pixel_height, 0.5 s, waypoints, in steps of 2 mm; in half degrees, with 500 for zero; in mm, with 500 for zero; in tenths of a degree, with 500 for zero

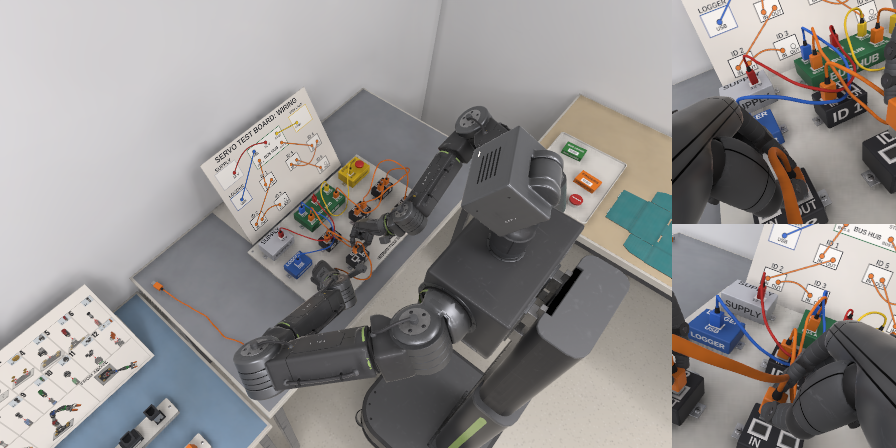R 39 1179 699, -31 90 -29, -73 -3 69, 2, tips 13 29 104, 13 50 105, 5 38 53, -9 36 47, -18 35 43. L -28 1205 628, 25 91 33, 75 3 -66, 2, tips 13 -28 104, 13 -49 105, 6 -38 53, -9 -36 47, -18 -35 43. Base. Camera 2067, -1 84 55, 100 2 0

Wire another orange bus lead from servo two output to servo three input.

R356245444501500501499t501514495i502486495m500500500r501499501l501499501 L332273429500498500498t500487496i502513495r500500500l501501501 B500501500
